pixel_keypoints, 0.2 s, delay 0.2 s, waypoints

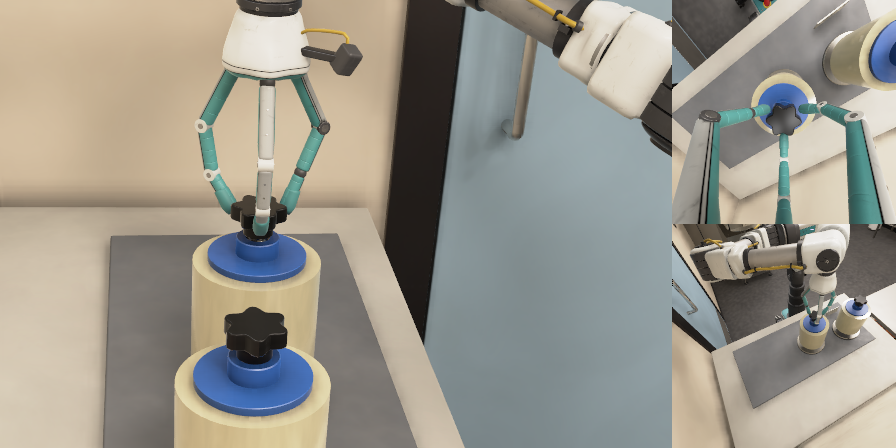R -76 -15 1087, -7 90 43, -81 20 -55, 50, tips 0 -31 199, 28 16 199, -27 16 200. Base. Camera 1524, 7 -90 -43

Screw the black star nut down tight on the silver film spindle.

R428306500451471495394484504t500502500i496498500m502499500 B500500500
